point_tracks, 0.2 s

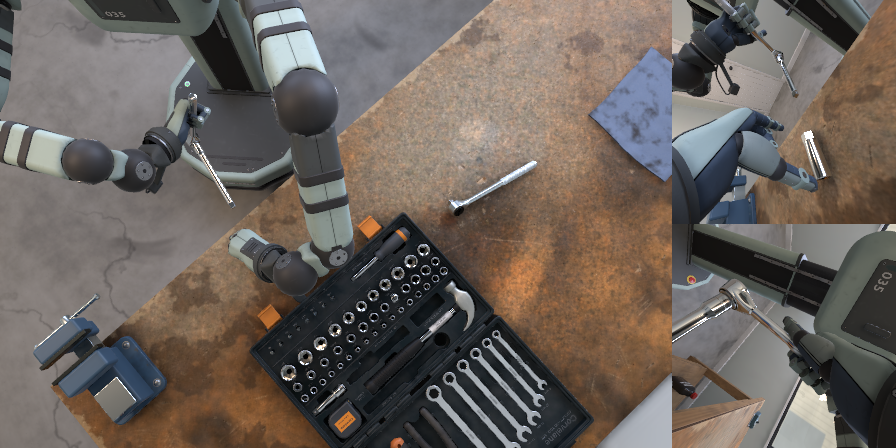R -219 -194 912, 81 -12 57, -28 -94 20, 0, tips 54 81 66, 19 36 49, 4 36 44, -10 35 40. L -166 55 932, -21 28 94, 75 66 -3, 53, tips 13 6 105, 12 -84 105, 5 -36 62, -8 -34 56. Camera 984, 0 -11 -99
0: (153.0, 119.7, 0.844)
1: (219.6, 124.5, 0.910)
2: (217.1, 115.0, 0.914)
3: (0.054, 0.081, 0.066)
4: (0.019, 0.036, 0.049)
5: (0.004, 0.036, 0.044)
6: (-0.010, 0.035, 0.040)
10: (251.9, 235.5, 0.820)
11: (263.0, 264.3, 0.931)
12: (234.6, 239.3, 0.933)
13: (0.013, 0.006, 0.105)
14: (0.012, -0.084, 0.105)
15: (0.005, -0.036, 0.062)
16: (-0.008, -0.034, 0.056)

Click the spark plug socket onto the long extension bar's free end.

0: (153.0, 120.5, 0.842)
1: (219.6, 125.5, 0.909)
2: (217.1, 116.0, 0.913)
3: (0.054, 0.080, 0.067)
4: (0.019, 0.038, 0.047)
5: (0.004, 0.038, 0.044)
6: (-0.010, 0.037, 0.039)
10: (252.2, 230.2, 0.824)
11: (265.6, 258.5, 0.936)
12: (230.7, 242.5, 0.932)
14: (0.012, -0.083, 0.106)
15: (0.005, -0.037, 0.062)
16: (-0.009, -0.034, 0.055)
